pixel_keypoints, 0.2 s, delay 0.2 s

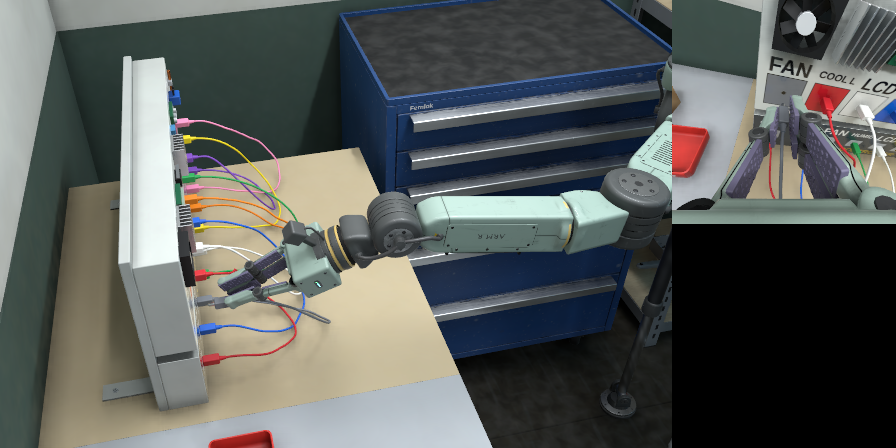R -142 98 1061, -90 39 18, -21 -76 61, 12. Base. Camera 914, -3 -78 -62

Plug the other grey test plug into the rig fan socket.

R463556497389612501387595494 B500500500
